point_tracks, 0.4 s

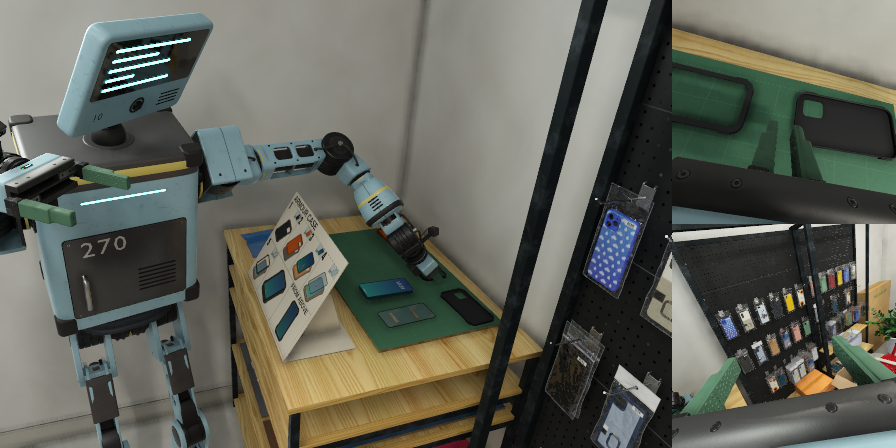R -337 -36 727, 96 23 -16, -25 45 -86, 110. L 303 162 1555, 57 58 58, 38 44 -81, 17. Base. Camera 884, 6 -89 -45
0: (20.7, 179.1, 0.747)
1: (122.5, 179.5, 0.783)
2: (62.1, 217.9, 0.672)
10: (417.1, 255.0, 1.486)
11: (439.6, 280.2, 1.540)
12: (433.1, 273.8, 1.570)
base: (0.000, 0.000, 0.000)

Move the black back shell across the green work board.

0: (20.9, 179.0, 0.747)
1: (122.7, 179.4, 0.783)
2: (62.4, 217.8, 0.672)
10: (425.6, 257.3, 1.479)
11: (447.5, 282.2, 1.536)
12: (440.5, 275.8, 1.565)
